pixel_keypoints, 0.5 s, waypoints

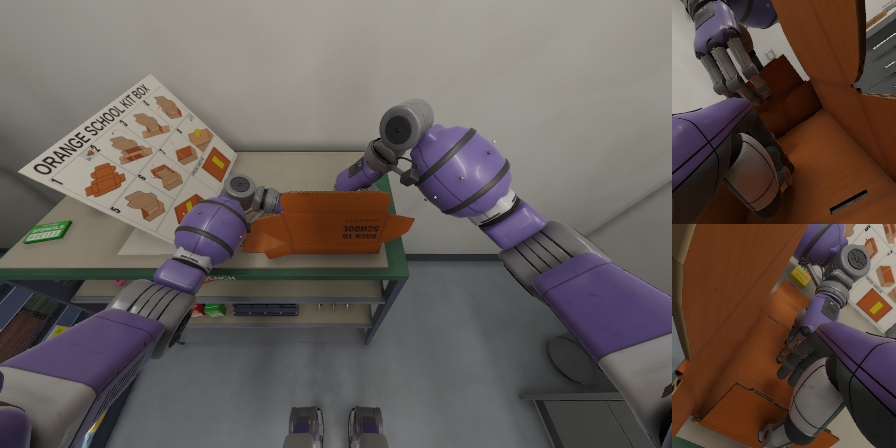R 52 -33 530, 22 54 81, -97 7 22, 53, tips 17 6 123, 21 74 125, 4 74 125, -13 75 122. L -38 7 610, 50 52 69, -86 32 39, 0, tips 22 -44 81, 17 -50 125, 6 -44 75, -10 -40 66. Base. Head 0 52. Camera 1384, 0 -62 -79

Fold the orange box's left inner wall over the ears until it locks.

R537394421549460443520462428t499507502i500500500m500500500r500500500 L459467510483507509489504509t500500500i499493502m500500500r500500500 B500500500 E501499
